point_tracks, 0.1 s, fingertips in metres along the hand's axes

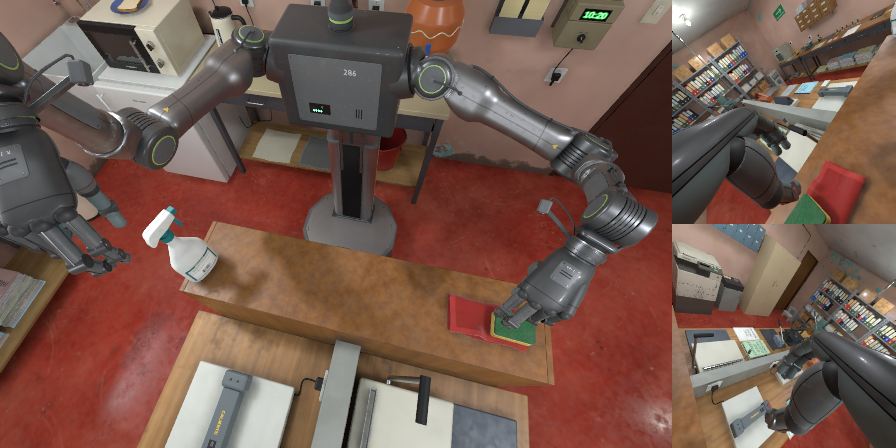R -317 22 439, 13 58 80, 36 72 -59, 56, tips 18 15 148, 28 89 149, 8 90 149, -12 48 79, -25 47 71. L 372 170 652, -8 58 81, 68 -56 47, 50, tips 18 -21 148, 28 -90 150, 7 -89 149, -11 -48 78, -26 -47 71. Camera 860, -5 -47 -88
0: (36.5, 180.2, 0.343)
1: (114.9, 219.6, 0.461)
2: (111.2, 259.7, 0.416)
3 thumb: (0.018, 0.015, 0.148)
4 index: (0.028, 0.089, 0.149)
5 middle: (0.008, 0.090, 0.149)
6 ring: (-0.012, 0.048, 0.079)
7 little: (-0.025, 0.047, 0.071)
10: (545.8, 278.4, 0.555)
11: (516.6, 291.9, 0.669)
12: (503.0, 314.7, 0.636)
13 thumb: (0.018, -0.021, 0.148)
14 index: (0.028, -0.090, 0.150)
15 middle: (0.007, -0.089, 0.149)
16 ring: (-0.011, -0.048, 0.078)
17 little: (-0.026, -0.047, 0.071)

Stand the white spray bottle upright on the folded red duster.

0: (47.9, 178.5, 0.403)
1: (107.9, 220.2, 0.516)
2: (111.7, 248.1, 0.475)
3 thumb: (0.018, 0.020, 0.148)
4 index: (0.028, 0.086, 0.149)
5 middle: (0.008, 0.086, 0.149)
7 little: (-0.025, 0.046, 0.072)
10: (535.6, 263.8, 0.530)
11: (513.1, 286.1, 0.637)
12: (493.4, 304.0, 0.610)
13 thumb: (0.018, -0.024, 0.148)
14 index: (0.028, -0.087, 0.149)
15 middle: (0.007, -0.086, 0.149)
17 little: (-0.025, -0.047, 0.070)
